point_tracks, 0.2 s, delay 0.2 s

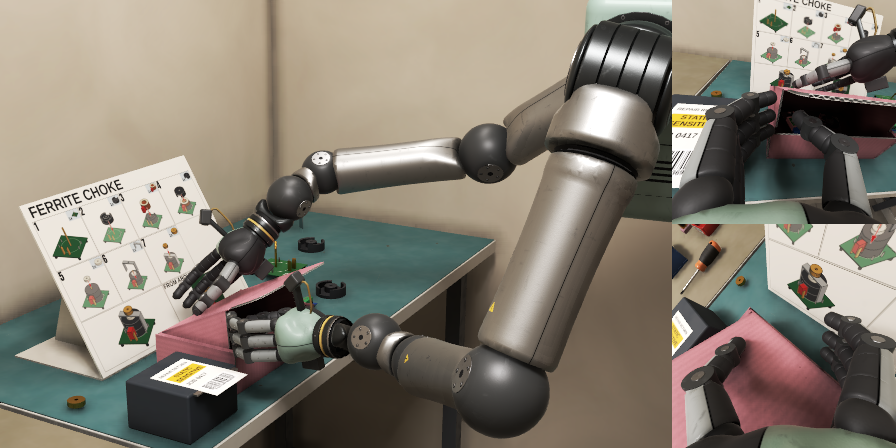R -230 129 1671, -65 74 -17, -28 -3 96, 91, tips 0 -55 144, 23 53 147, 0 53 147, -23 53 147. L -134 153 1523, -80 -3 59, 57 -32 76, 19, tips 0 19 145, 23 -17 146, 0 -17 146, -23 -18 147. Base. Camera 1530, 0 -96 -28
0: (243.5, 247.6, 1.691)
1: (199.7, 305.5, 1.618)
2: (190.0, 298.6, 1.724)
3: (0.000, -0.055, 0.144)
4: (0.023, 0.053, 0.147)
5: (0.000, 0.053, 0.147)
6: (-0.023, 0.053, 0.147)
10: (308.9, 333.0, 1.451)
11: (253.7, 320.6, 1.537)
12: (237.3, 330.7, 1.508)
13: (0.000, 0.019, 0.145)
14: (0.023, -0.017, 0.146)
15: (0.000, -0.017, 0.146)
16: (-0.023, -0.018, 0.147)
base: (0.000, 0.000, 0.000)

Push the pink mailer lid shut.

0: (250.9, 255.9, 1.687)
1: (202.9, 312.7, 1.617)
2: (190.9, 298.6, 1.722)
3: (0.000, -0.055, 0.145)
10: (343.9, 301.9, 1.425)
11: (291.8, 310.1, 1.517)
12: (275.1, 319.3, 1.488)
13: (0.000, 0.020, 0.145)
14: (0.023, -0.018, 0.146)
15: (0.000, -0.018, 0.146)
